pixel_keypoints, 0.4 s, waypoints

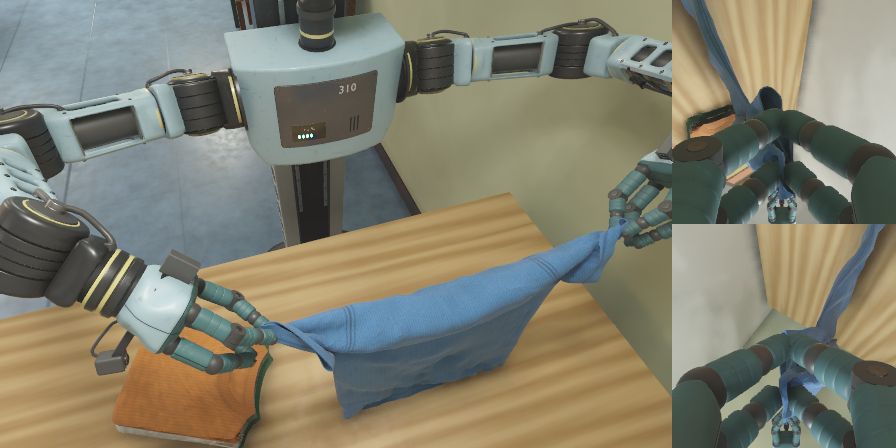R -90 129 404, 78 50 38, -25 -30 92, 0, tips 19 -1 131, 19 8 133, -19 8 133, -19 -8 133. L 397 10 500, -55 83 11, 26 30 -92, 0, tips 19 4 131, 19 -5 133, -19 -7 133, -19 7 133. Base. Camera 1567, 1 -60 -80

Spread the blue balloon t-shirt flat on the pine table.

R321585600416658609415642603t500527480i500458466m500457465r500543465 L819396572768505588756498584t500474481i500543464m500544463r500456463 B500500500
